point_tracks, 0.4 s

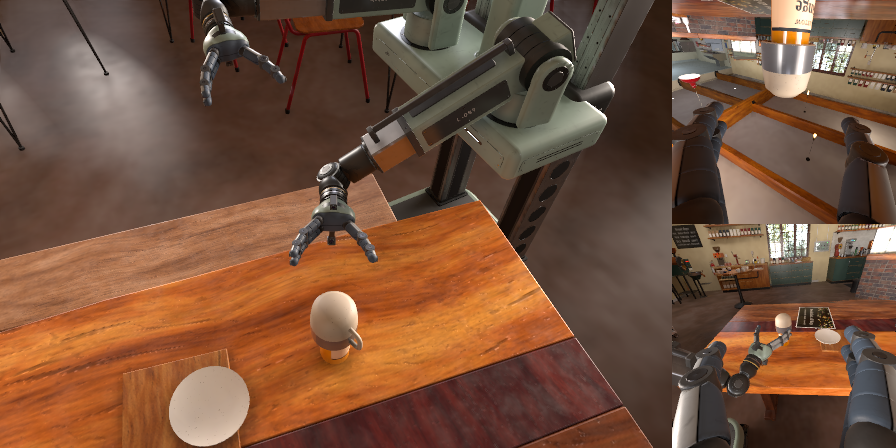R -180 -267 931, 39 84 -38, -92 31 -25, 126, tips 0 -75 146, 12 74 147, -12 74 147. L -5 59 912, 0 66 -75, 100 1 1, 126, tips 0 75 146, 12 -74 147, -12 -74 147. Camera 1678, 1 -63 -78
0: (223.7, 41.9, 0.978)
1: (277.8, 76.0, 0.949)
2: (204.9, 94.1, 0.913)
3: (0.000, -0.075, 0.146)
4: (0.012, 0.074, 0.147)
5: (-0.012, 0.074, 0.147)
10: (332.4, 213.6, 1.002)
11: (370.7, 254.7, 0.912)
12: (293.6, 254.1, 0.911)
13: (0.000, 0.075, 0.146)
14: (0.012, -0.074, 0.147)
15: (-0.012, -0.074, 0.147)

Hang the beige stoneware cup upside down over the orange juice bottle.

0: (223.6, 41.9, 0.977)
1: (277.8, 76.2, 0.949)
2: (204.8, 94.2, 0.913)
10: (332.3, 212.5, 1.002)
11: (370.6, 253.4, 0.913)
12: (293.5, 252.8, 0.911)
14: (0.012, -0.073, 0.147)
15: (-0.012, -0.073, 0.147)
